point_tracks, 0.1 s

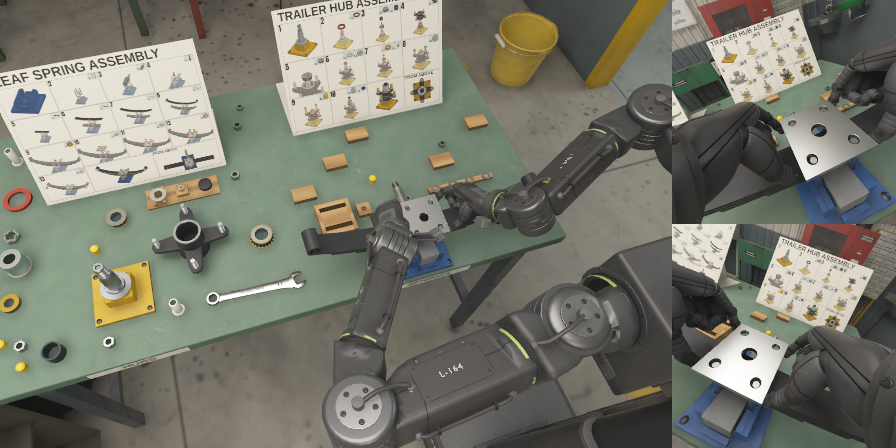R 228 -24 1018, -45 47 76, -30 -88 37, 39, tips 11 3 105, 12 73 105, 5 37 60, -8 34 54, -18 33 49. L 139 -1 1003, 35 26 90, 29 88 -37, 38, tips 11 -4 104, 12 -73 105, 6 -37 61, -8 -34 54, -18 -33 49. Base. Camera 988, 3 -48 -88
0: (481.4, 181.3, 0.927)
1: (448.1, 224.0, 1.007)
2: (437.4, 199.7, 1.029)
3: (0.011, 0.003, 0.105)
4: (0.012, 0.073, 0.105)
5: (0.005, 0.037, 0.060)
6: (-0.008, 0.034, 0.054)
7: (-0.018, 0.033, 0.049)
10: (387.1, 205.7, 0.895)
11: (406.4, 234.9, 0.992)
12: (396.8, 210.3, 1.013)
13: (0.011, -0.004, 0.104)
14: (0.012, -0.073, 0.105)
15: (0.006, -0.037, 0.061)
16: (-0.008, -0.034, 0.054)
17: (-0.018, -0.033, 0.049)
base: (0.000, 0.000, 0.000)

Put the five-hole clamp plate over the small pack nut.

0: (481.4, 181.5, 0.928)
1: (448.0, 224.3, 1.008)
2: (437.3, 199.8, 1.029)
3: (0.012, 0.003, 0.105)
4: (0.013, 0.073, 0.106)
5: (0.005, 0.037, 0.061)
10: (387.4, 205.9, 0.896)
11: (406.7, 235.0, 0.993)
12: (397.2, 210.4, 1.014)
13: (0.013, -0.004, 0.105)
14: (0.013, -0.073, 0.106)
15: (0.006, -0.036, 0.061)
17: (-0.017, -0.033, 0.049)
